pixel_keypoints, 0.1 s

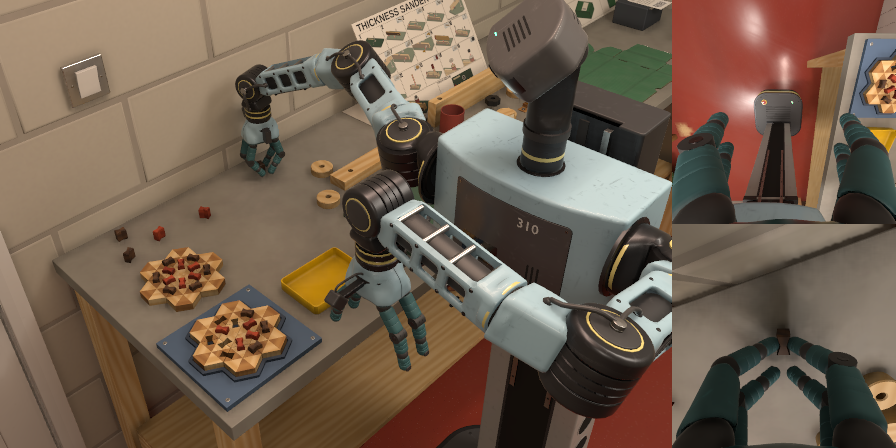R -174 -139 1775, 3 79 61, 88 -31 35, 7, tips 19 -12 131, 19 11 131, -19 11 131, -19 -12 131. L 59 149 1038, 3 79 61, -70 -42 58, 112, tips 19 66 131, 19 -66 131, -19 -66 131, -19 66 131. Base. Camera 1001, -3 -79 -61

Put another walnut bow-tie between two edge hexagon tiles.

R422340495423407496430403495t500502499i500496498m500497498r500504498 L541560500 B500500500
